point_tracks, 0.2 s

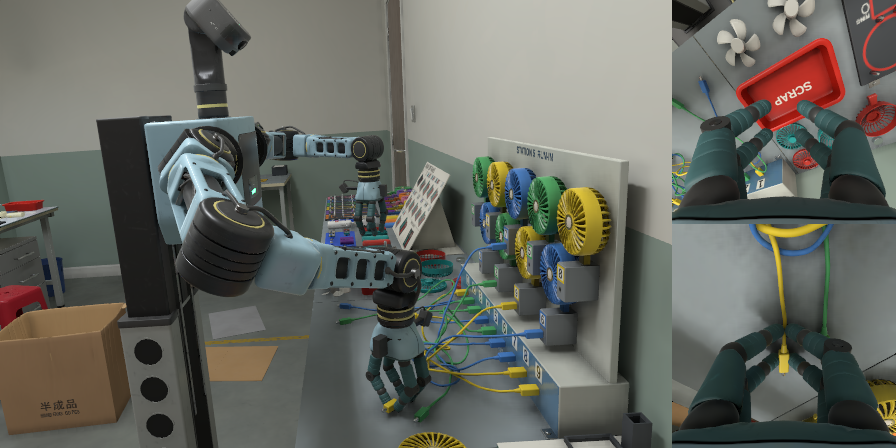R 105 286 852, 7 97 21, 72 10 -68, 0, tips 19 -7 131, 19 9 132, -19 11 131, -19 -11 131. L 99 13 1418, 7 97 22, 48 -22 85, 26, tips 18 21 131, 19 -21 131, -19 -21 131, -19 21 131. Base. Camera 1288, -7 -97 -22
0: (395.5, 328.1, 0.827)
1: (393.8, 393.5, 0.859)
2: (403.5, 397.5, 0.845)
3: (0.019, -0.007, 0.131)
4: (0.019, 0.009, 0.132)
5: (-0.019, 0.011, 0.131)
6: (-0.019, -0.011, 0.131)
10: (368.6, 184.6, 1.392)
11: (374.4, 225.7, 1.438)
12: (367.4, 229.5, 1.399)
13: (0.018, 0.021, 0.131)
14: (0.019, -0.021, 0.131)
15: (-0.019, -0.021, 0.131)
16: (-0.019, 0.021, 0.131)
base: (0.000, 0.000, 0.000)

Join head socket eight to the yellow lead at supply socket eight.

0: (394.0, 328.9, 0.825)
1: (390.4, 393.6, 0.860)
2: (404.1, 399.2, 0.841)
3: (0.019, -0.013, 0.131)
4: (0.019, 0.013, 0.131)
5: (-0.019, 0.013, 0.131)
6: (-0.019, -0.012, 0.132)
